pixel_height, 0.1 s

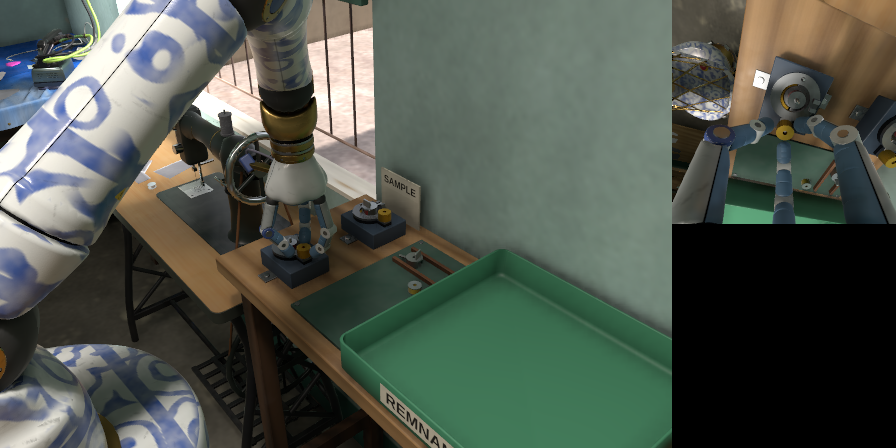R -77 526 794, 1 100 0, 90 -1 43, 28, tips 0 -22 146, 19 11 147, -19 11 147. Base. Camera 588, -3 53 85, 100 5 0

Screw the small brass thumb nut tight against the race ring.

R302243062500447500499t500501500i500500500m500500500 B500500500
